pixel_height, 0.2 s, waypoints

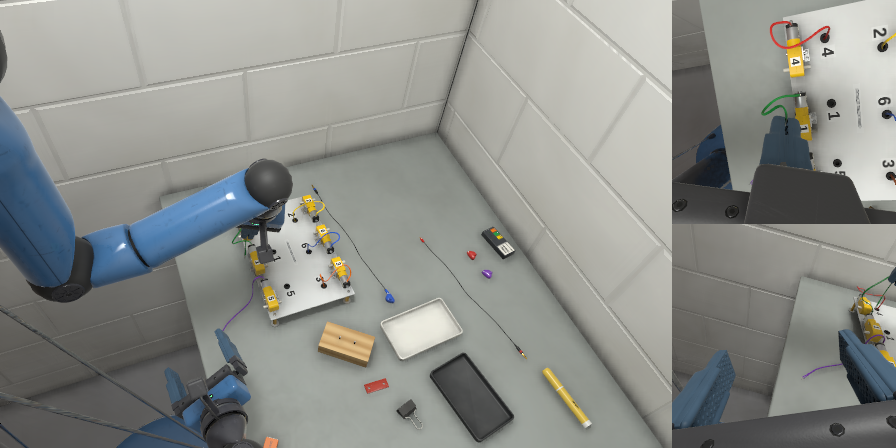R -166 863 367, -44 31 84, 76 -37 53, 94. L -104 829 613, -22 93 28, 98 21 7, 1. Base. Camera 983, 6 79 61, 100 -8 0

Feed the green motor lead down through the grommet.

R197356121500501500500 L256227150515488499499 B500500500
